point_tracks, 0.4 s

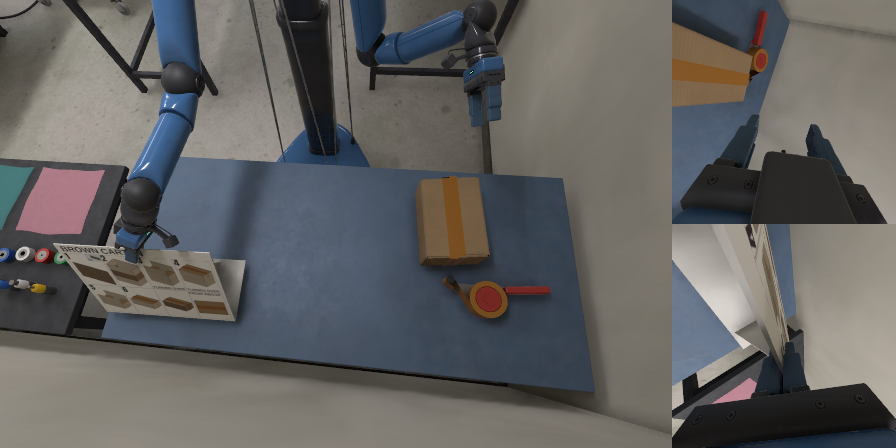R -526 82 849, -46 65 61, -9 64 -76, 7. L 354 -250 774, 13 98 14, 8 13 -99, 65. Base. Camera 1067, -6 -34 -94
0: (136.7, 224.9, 0.777)
1: (135.5, 251.0, 0.860)
2: (129.6, 258.5, 0.839)
10: (480.8, 64.4, 0.758)
11: (494.2, 113.8, 0.732)
12: (475.1, 120.8, 0.817)
base: (0.000, 0.000, 0.000)

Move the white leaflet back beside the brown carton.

0: (140.1, 213.3, 0.773)
1: (139.3, 245.1, 0.849)
2: (136.1, 250.5, 0.833)
10: (481.1, 64.2, 0.758)
11: (494.5, 113.6, 0.732)
12: (475.3, 120.5, 0.817)
